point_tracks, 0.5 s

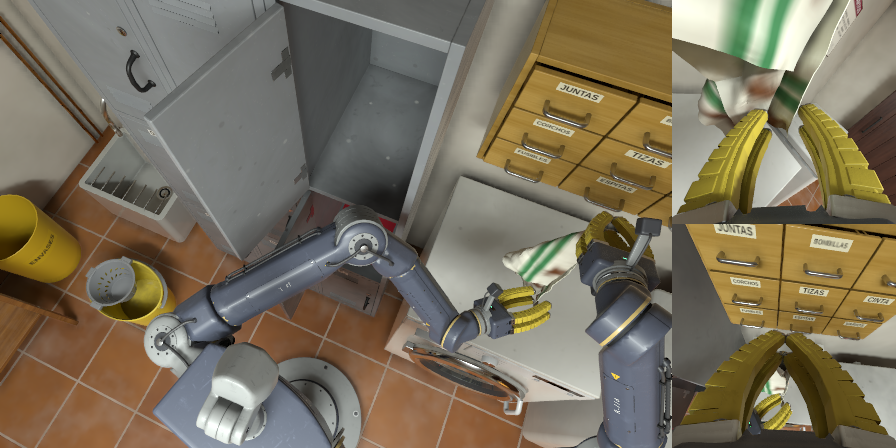R 473 1 764, 34 -57 75, 93 34 -16, 0. L 495 191 1068, 96 -24 17, 27 46 -85, 37. Camera 2229, -1 -39 -92
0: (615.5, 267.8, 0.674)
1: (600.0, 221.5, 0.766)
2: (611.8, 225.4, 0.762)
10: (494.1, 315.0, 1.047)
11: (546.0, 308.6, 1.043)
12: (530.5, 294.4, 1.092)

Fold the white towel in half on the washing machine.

0: (615.6, 267.8, 0.674)
1: (600.0, 221.5, 0.766)
2: (612.0, 225.5, 0.762)
10: (493.7, 314.7, 1.048)
11: (540.6, 304.0, 1.059)
12: (535.2, 298.9, 1.076)
